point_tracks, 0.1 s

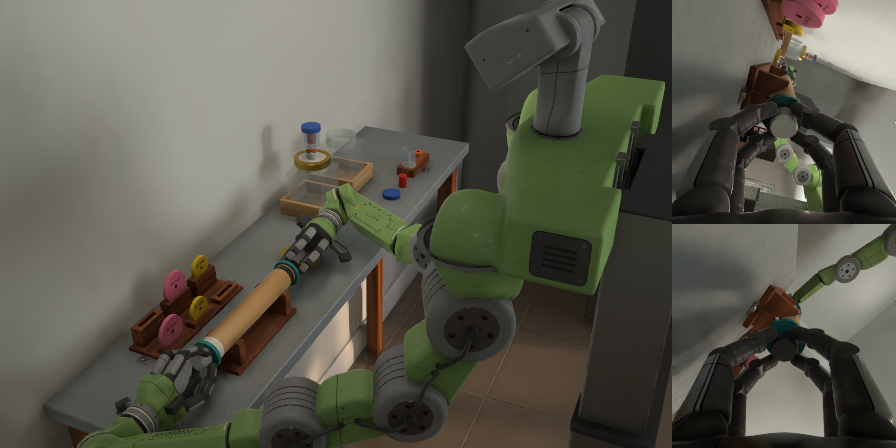R -91 88 1640, -44 54 -72, 53 -49 -69, 14, tips 18 -15 147, 18 15 147, -18 15 147, -18 -15 146. L -240 243 1378, 45 -45 77, -32 -89 -34, 13, tips 19 14 147, 18 -15 147, -18 -15 147, -18 15 147. Base. Camera 955, -2 -87 -50
0: (317.5, 233.6, 1.726)
1: (287.5, 268.9, 1.652)
2: (295.6, 261.5, 1.628)
3: (0.018, -0.015, 0.147)
4: (0.018, 0.015, 0.147)
5: (-0.018, 0.015, 0.147)
6: (-0.018, -0.015, 0.146)
10: (155.7, 404.1, 1.285)
11: (194.7, 353.2, 1.372)
12: (201.8, 368.7, 1.383)
13: (0.019, 0.014, 0.147)
14: (0.018, -0.015, 0.147)
15: (-0.018, -0.015, 0.147)
16: (-0.018, 0.015, 0.147)
base: (0.000, 0.000, 0.000)

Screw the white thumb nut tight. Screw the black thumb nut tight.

0: (317.6, 233.6, 1.726)
1: (288.7, 267.9, 1.648)
2: (294.5, 262.6, 1.631)
3: (0.018, -0.010, 0.145)
4: (0.018, 0.008, 0.144)
5: (-0.018, 0.007, 0.144)
6: (-0.018, -0.008, 0.144)
10: (155.7, 404.2, 1.286)
11: (196.2, 356.3, 1.375)
12: (200.5, 365.7, 1.381)
13: (0.019, 0.009, 0.144)
14: (0.018, -0.008, 0.144)
15: (-0.018, -0.008, 0.144)
16: (-0.018, 0.007, 0.144)
